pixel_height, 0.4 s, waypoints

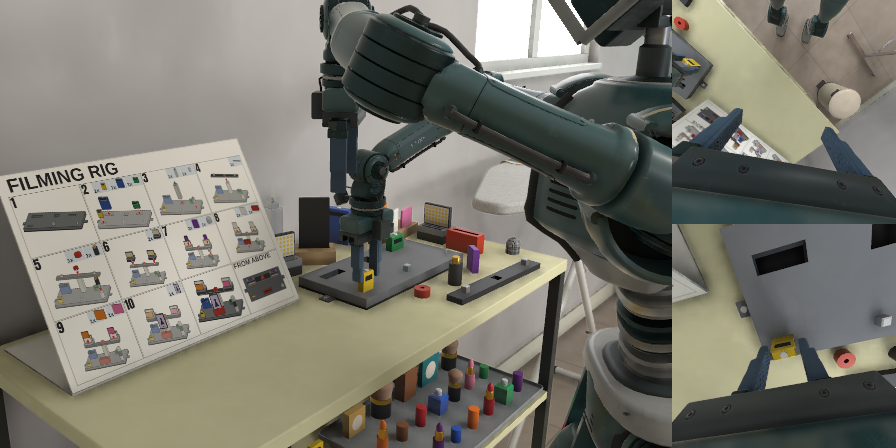R 65 475 1258, 1 100 0, 66 0 75, 40. L 14 211 946, 0 100 0, -14 0 -99, 110. Base. Camera 534, 0 29 96, 100 -1 0

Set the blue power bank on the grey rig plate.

R362241106502496505500 L344173323 B500500500
